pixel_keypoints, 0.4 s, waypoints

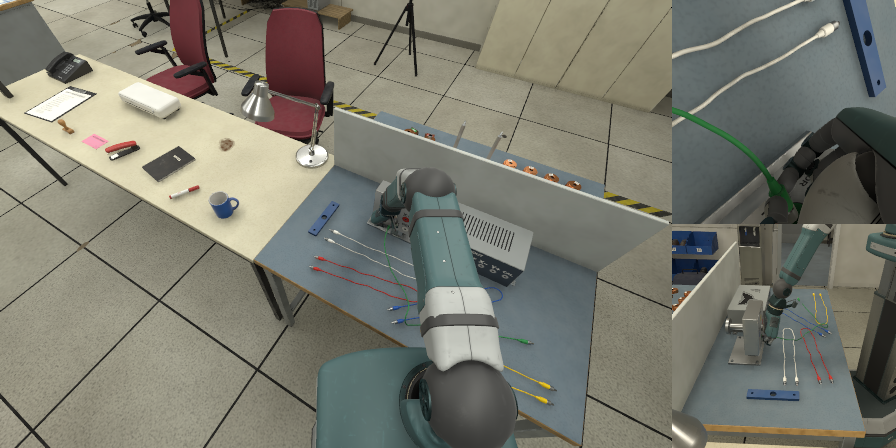R 207 8 1156, 58 35 73, -77 -5 64, 2, tips 19 34 107, 19 56 109, 6 45 63. Base. Camera 1009, 0 -59 -81

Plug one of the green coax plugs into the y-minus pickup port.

R538483500554500503552500497t502524482i505475479m500500500
